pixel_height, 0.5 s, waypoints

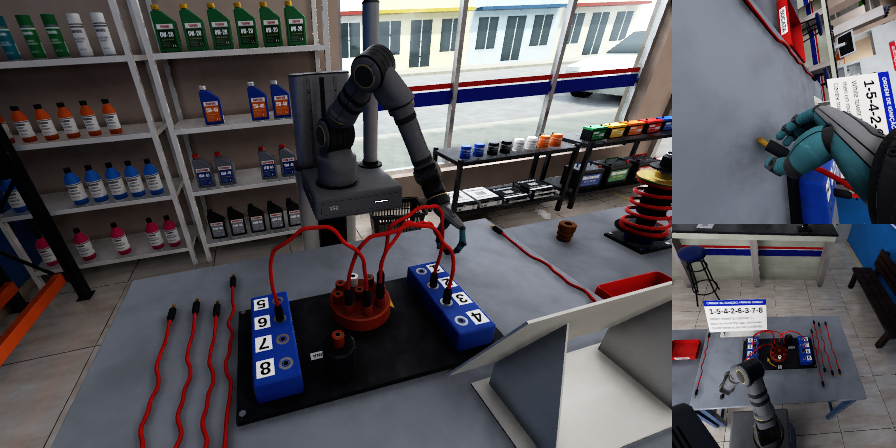R 282 500 744, -25 92 -30, 76 0 -65, 28, tips 13 19 104, 18 59 105, 3 60 105. Base. Camera 531, -2 48 88, 100 5 0

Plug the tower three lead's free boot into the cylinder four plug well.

R446247030500500500495t500504500i500497500m500496500 B500500500
